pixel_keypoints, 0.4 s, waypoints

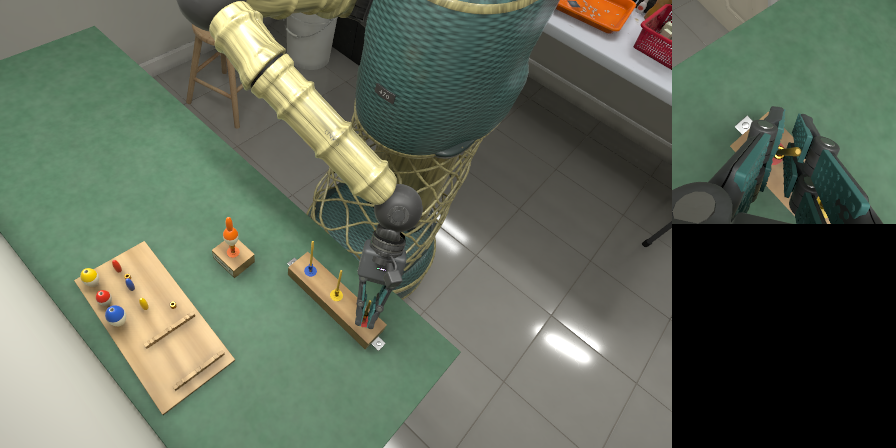R 61 178 913, -22 90 38, -97 -25 3, 12. Base. Camera 1735, 13 -55 -82

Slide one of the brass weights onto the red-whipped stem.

R545554500539635500518627500 B500500500
